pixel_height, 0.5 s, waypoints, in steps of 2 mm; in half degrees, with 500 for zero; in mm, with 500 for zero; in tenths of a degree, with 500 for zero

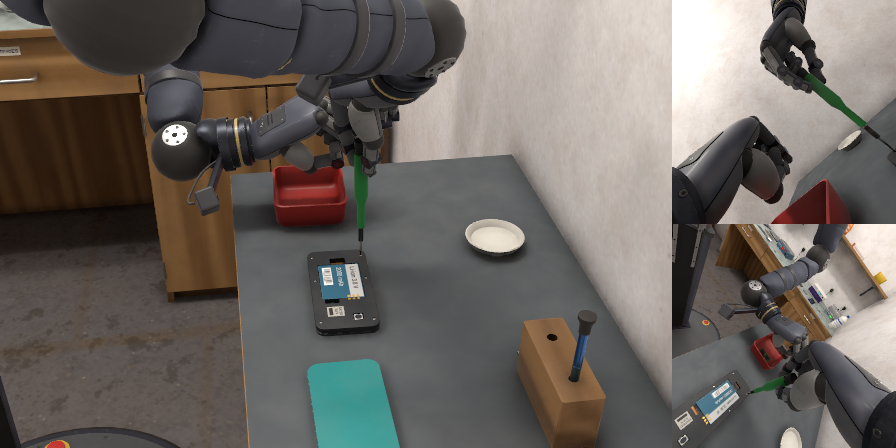R 26 473 829, 7 99 11, -47 -7 88, 0, tips 12 39 124, 17 62 125, 7 45 62, -10 43 56, -21 39 53. L 30 528 946, 85 49 16, -51 86 8, 0, tips 21 -44 81, 17 -48 124, 6 -44 74, -10 -40 66, -23 -38 60. Base. Camera 1489, 0 56 83, 100 1 0

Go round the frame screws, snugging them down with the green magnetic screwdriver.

R360165506500525501500t506521492i503479492m500500500r500499500l501500500 L362153480t501499500i500500501m500500501r500500500l500500500 B501500500
